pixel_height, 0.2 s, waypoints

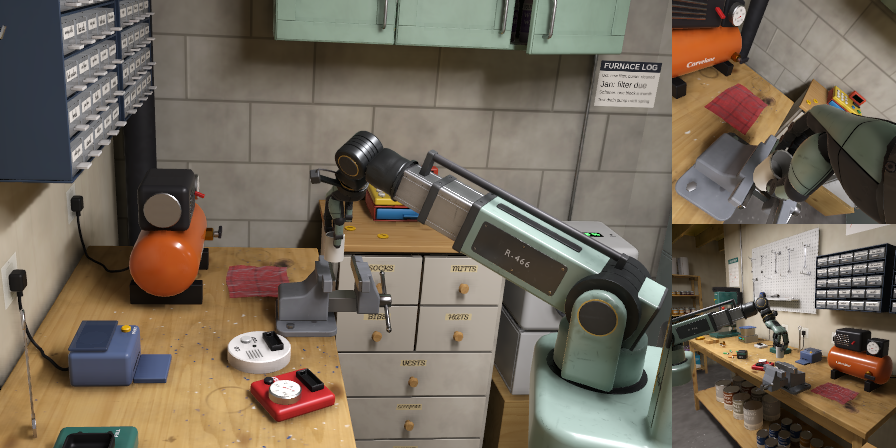R 25 531 1427, -1 100 0, -17 0 98, 33, tips 16 19 124, 24 67 126, 6 66 125, -10 43 56. Camera 738, 2 33 94, 100 -5 0

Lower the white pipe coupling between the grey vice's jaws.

R343239190500508499485t502523495i499488497m499489496r500500500
